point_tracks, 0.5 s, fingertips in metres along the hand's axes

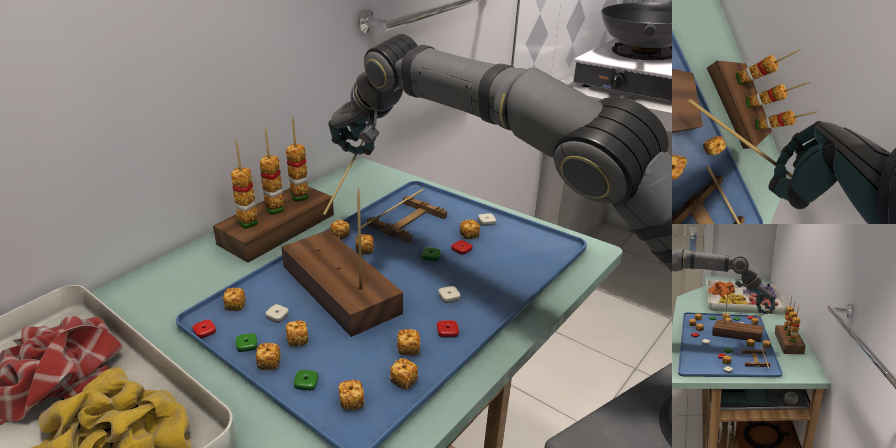R 36 -119 1011, 27 63 73, -80 -28 53, 0, tips 15 31 90, 17 43 92, 6 36 57. Base. Camera 578, -5 -86 -51
0: (337.7, 94.5, 0.923)
1: (361.6, 152.4, 1.006)
2: (351.7, 149.7, 1.016)
3 thumb: (0.015, 0.031, 0.090)
4 index: (0.017, 0.043, 0.092)
5 middle: (0.006, 0.036, 0.057)
base: (0.000, 0.000, 0.000)

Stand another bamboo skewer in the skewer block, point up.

0: (278.4, 114.5, 0.822)
1: (326.7, 141.2, 0.921)
2: (315.7, 138.5, 0.931)
3 thumb: (0.015, 0.034, 0.089)
4 index: (0.017, 0.040, 0.090)
